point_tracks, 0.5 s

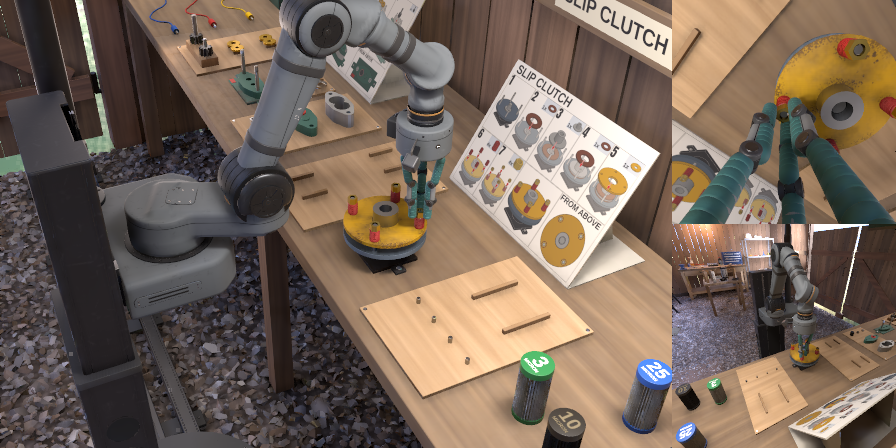R 160 -28 1540, 2 79 61, -92 25 -30, 16. Base. Camera 1027, -1 -80 -60
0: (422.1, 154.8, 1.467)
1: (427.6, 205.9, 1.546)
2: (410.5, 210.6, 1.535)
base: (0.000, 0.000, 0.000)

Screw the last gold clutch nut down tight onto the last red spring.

0: (422.5, 155.0, 1.467)
1: (425.5, 211.3, 1.532)
2: (413.4, 205.8, 1.547)
